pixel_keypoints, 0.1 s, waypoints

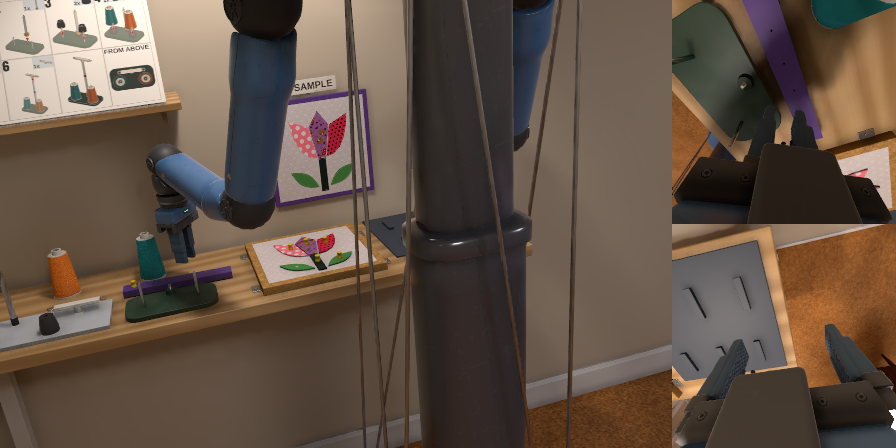R 385 -155 1663, 10 93 35, 96 -18 21, 94. L -345 71 1445, 11 93 35, 32 -37 87, 22. Base. Camera 614, -10 -93 -35

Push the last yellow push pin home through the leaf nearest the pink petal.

R643344500 L315475499331543498320554498 B500500500
